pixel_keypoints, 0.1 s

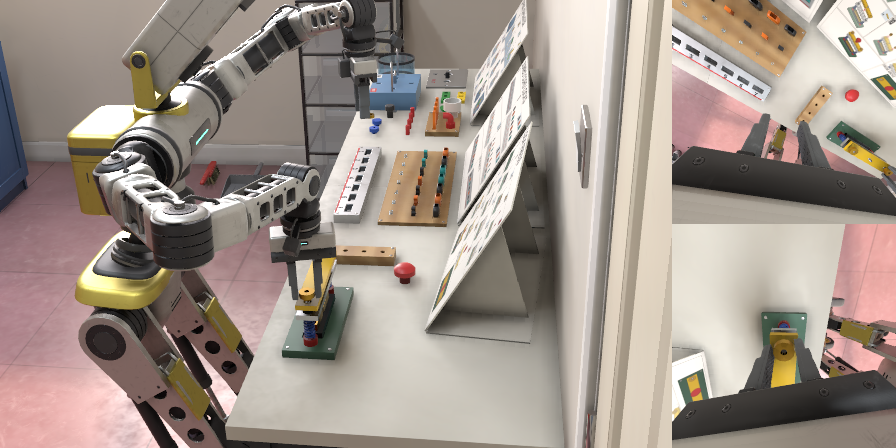R -52 117 1693, 6 89 45, -100 9 -5, 29. L 56 -243 2034, 6 89 45, 17 43 -89, 39. Base. Camera 986, -5 -89 -45

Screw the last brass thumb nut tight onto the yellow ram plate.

R465507500485592505455604496 L523245500 B500500500
